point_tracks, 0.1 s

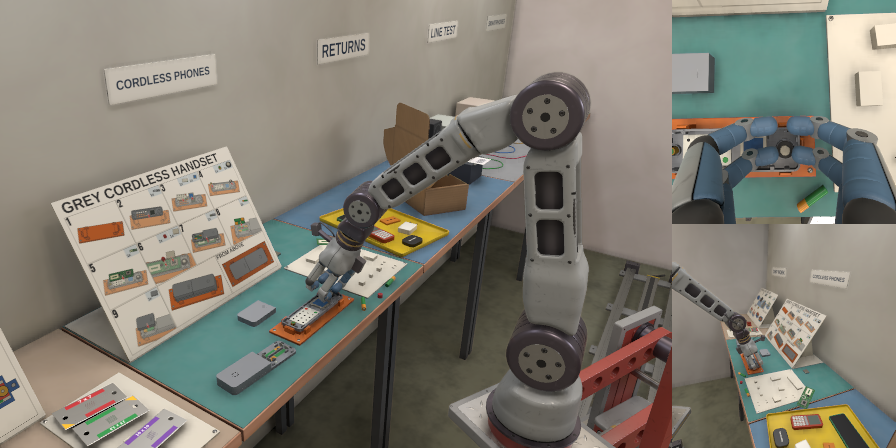R -27 147 1231, -35 74 57, 55 -33 77, 8, tips 18 -14 129, 18 11 128, -18 16 130, -18 -14 130. Base. Camera 1467, 2 -91 -41
0: (342.2, 250.9, 1.163)
1: (319.0, 292.2, 1.221)
2: (326.2, 286.8, 1.242)
3: (0.018, -0.014, 0.129)
4: (0.018, 0.011, 0.128)
5: (-0.018, 0.016, 0.130)
6: (-0.018, -0.014, 0.130)
base: (0.000, 0.000, 0.000)

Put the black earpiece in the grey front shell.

0: (342.2, 250.9, 1.163)
1: (319.0, 292.1, 1.221)
2: (326.2, 286.7, 1.242)
5: (-0.018, 0.012, 0.128)
6: (-0.018, -0.010, 0.128)
